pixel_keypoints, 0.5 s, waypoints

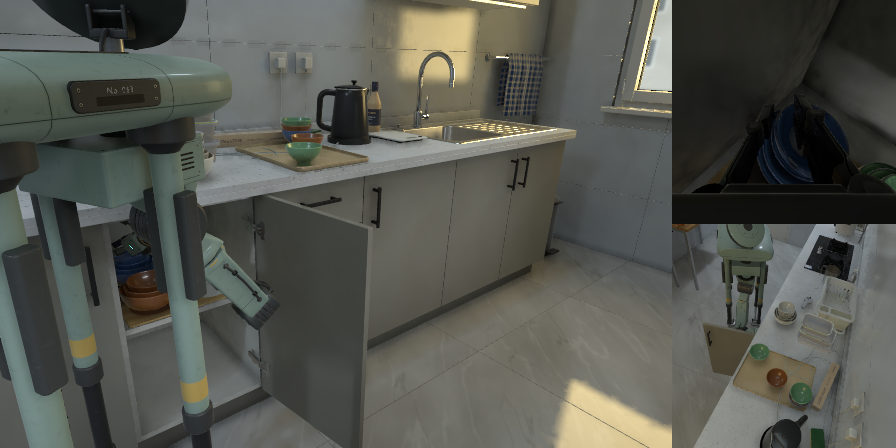R -671 80 1399, -82 31 48, 27 -53 80, 25. Base. Camera 1150, 2 -94 -34

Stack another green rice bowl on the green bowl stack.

R329515487295540473301524472 B500500500
